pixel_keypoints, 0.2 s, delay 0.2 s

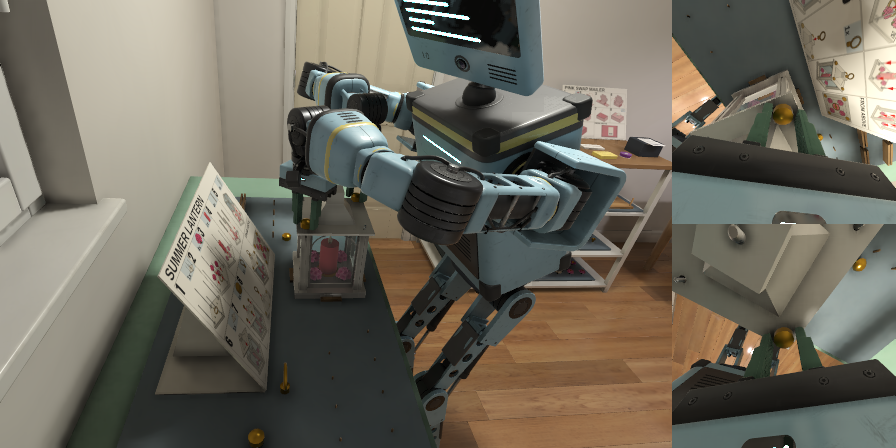R 51 -73 988, -8 86 51, -77 -38 51, 31. L -65 -7 860, -9 85 51, -87 -32 39, 31. Base. Camera 1514, 8 -86 -51

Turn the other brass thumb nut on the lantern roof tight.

R525386500530454518509454483 L472416501457496480480492521 B500500500
